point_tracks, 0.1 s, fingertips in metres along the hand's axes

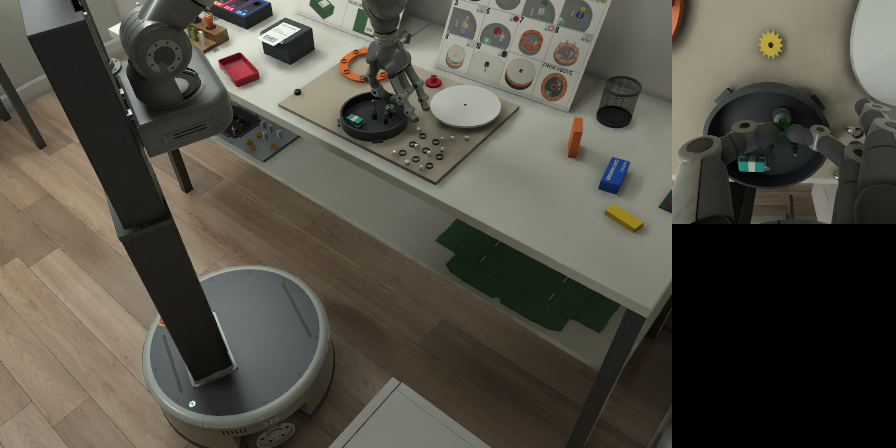R 146 -335 1618, 12 70 70, 75 40 -52, 9, tips 0 -19 158, 30 95 177, 0 14 160, -30 102 174. Base. Camera 1847, -9 -69 -72
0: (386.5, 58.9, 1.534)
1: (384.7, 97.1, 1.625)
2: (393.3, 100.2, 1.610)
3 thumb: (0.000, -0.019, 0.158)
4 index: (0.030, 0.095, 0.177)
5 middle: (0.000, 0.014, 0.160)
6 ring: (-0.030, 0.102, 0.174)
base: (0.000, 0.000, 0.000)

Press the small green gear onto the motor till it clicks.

0: (386.8, 59.1, 1.533)
1: (386.3, 97.8, 1.623)
2: (392.3, 100.0, 1.612)
3 thumb: (0.000, -0.012, 0.155)
5 middle: (0.000, 0.004, 0.156)
6 ring: (-0.030, 0.108, 0.170)
